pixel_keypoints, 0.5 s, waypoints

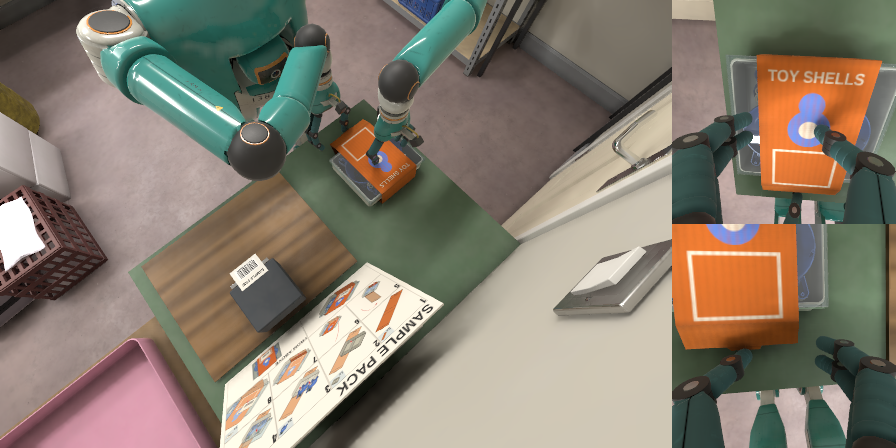R -13 -237 830, 16 57 80, -76 59 -28, 70, tips 0 -44 146, 12 43 147, -12 43 146. L 132 -188 786, 8 30 95, -76 63 -13, 68, tips 0 42 146, 12 -43 147, -12 -43 147. Base. Camera 759, -4 -31 -95

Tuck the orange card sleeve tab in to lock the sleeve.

R489313511510359511482387508t500501500i500500500m500500500 L554349511537407511564373510t500502500i500500500m500500500 B500500500
